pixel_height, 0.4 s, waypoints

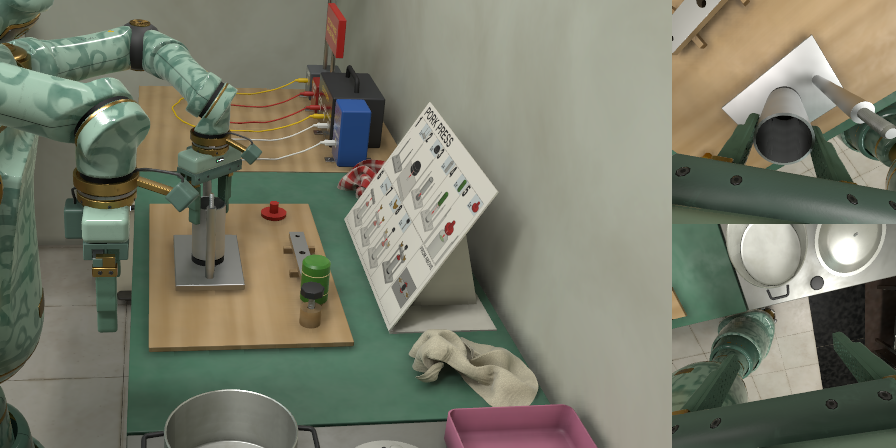R -212 577 938, 0 100 0, 17 0 -99, 110. L -165 752 1522, 0 100 0, -65 0 -76, 58. Base. Camera 875, 4 45 89, 100 -8 0

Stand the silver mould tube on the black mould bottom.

R109292298 L208212119500500500491
